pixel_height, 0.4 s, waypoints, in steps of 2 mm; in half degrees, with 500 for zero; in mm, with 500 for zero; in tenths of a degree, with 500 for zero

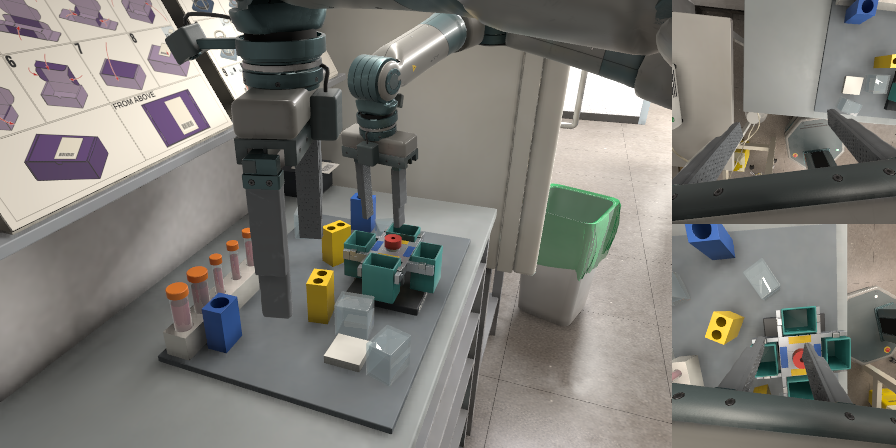R 78 433 892, 8 99 9, 81 -1 -59, 57. L -44 254 429, 0 100 0, 16 0 99, 128. Base. Camera 1484, -1 45 89, 100 2 0

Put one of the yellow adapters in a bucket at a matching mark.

R336209515492528509500 L296259615500500500500 B500500500
